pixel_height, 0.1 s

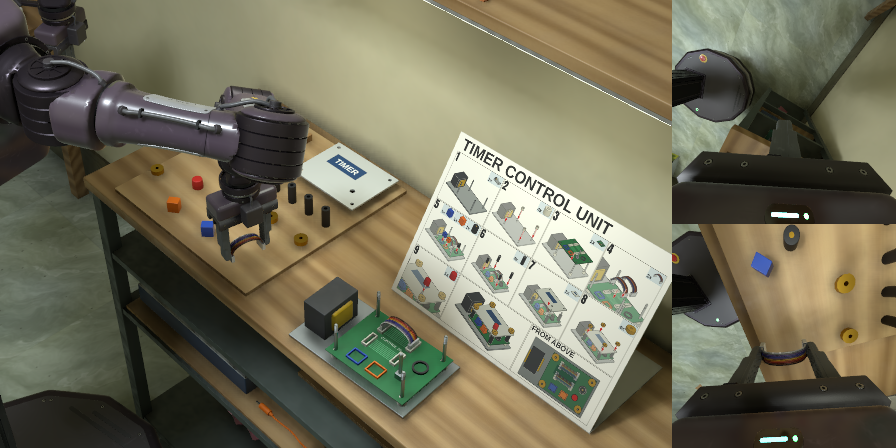R -158 1244 1348, 0 100 1, 85 0 53, 65. L -527 1170 1769, 0 100 -1, 35 0 94, 0. Base. Camera 1307, 0 66 75, 100 0 0

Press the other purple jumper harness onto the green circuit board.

R255234101500475500490 L069071137500500500501 B500500500
